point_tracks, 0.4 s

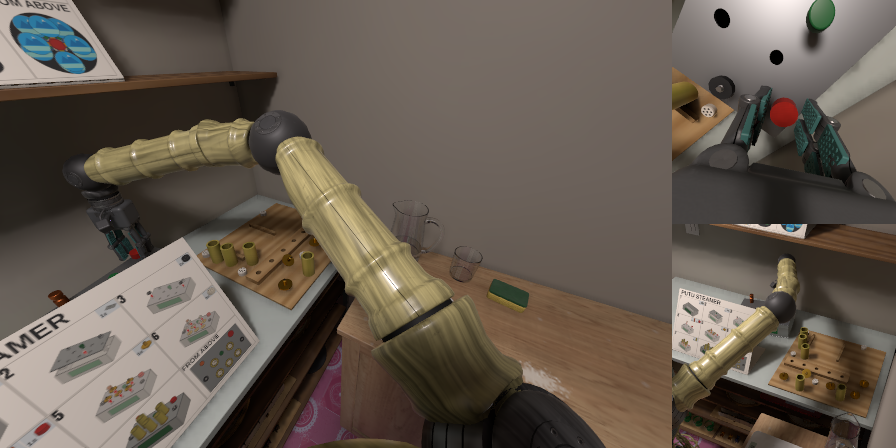R -572 73 695, 0 83 55, -99 7 -11, 42. Base. Camera 570, 0 -83 -56
0: (113.3, 212.5, 0.629)
1: (146.1, 247.7, 0.699)
2: (122.4, 249.6, 0.692)
base: (0.000, 0.000, 0.000)

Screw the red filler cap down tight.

0: (113.2, 212.6, 0.629)
1: (142.9, 248.1, 0.698)
2: (125.6, 249.4, 0.693)
